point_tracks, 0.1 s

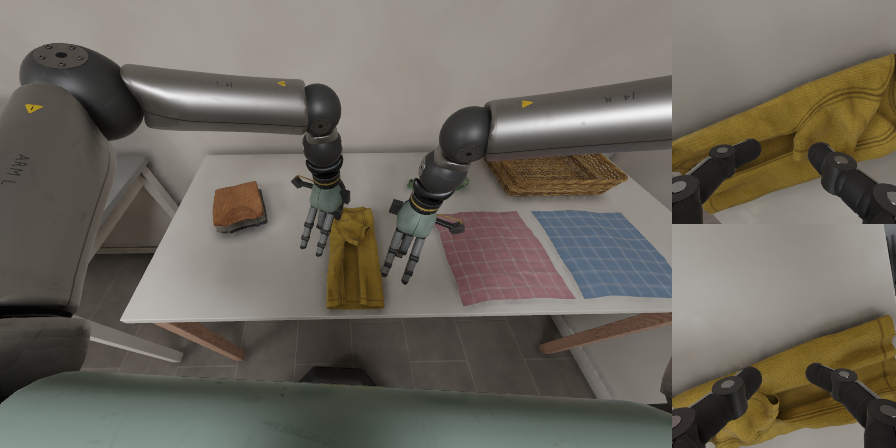R 163 47 590, -9 59 80, -32 74 -59, 32, tips 0 -26 144, 23 102 129, 0 24 147, -23 100 131. L -9 -5 630, 7 61 79, 49 -71 51, 34, tips 0 27 145, 23 -103 129, 0 -25 146, -23 -103 129. Base. Camera 612, 0 -61 -79
0: (417.3, 211.5, 0.494)
1: (401.4, 233.8, 0.605)
2: (398.1, 250.2, 0.575)
3: (0.000, -0.026, 0.144)
4: (0.023, 0.102, 0.129)
5: (0.000, 0.024, 0.147)
6: (-0.023, 0.100, 0.131)
10: (327.3, 188.4, 0.536)
11: (336.5, 214.1, 0.644)
12: (326.5, 228.3, 0.617)
13: (0.000, 0.027, 0.145)
14: (0.023, -0.103, 0.129)
15: (0.000, -0.025, 0.146)
16: (-0.023, -0.103, 0.129)
base: (0.000, 0.000, 0.000)

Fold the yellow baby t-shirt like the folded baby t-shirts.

0: (415.4, 220.2, 0.484)
1: (397.4, 240.4, 0.596)
2: (395.6, 258.4, 0.564)
3: (0.000, -0.027, 0.145)
5: (0.000, 0.025, 0.147)
6: (-0.023, 0.103, 0.128)
10: (323.6, 200.9, 0.518)
11: (334.2, 224.5, 0.627)
12: (326.1, 240.8, 0.597)
15: (0.000, -0.025, 0.147)
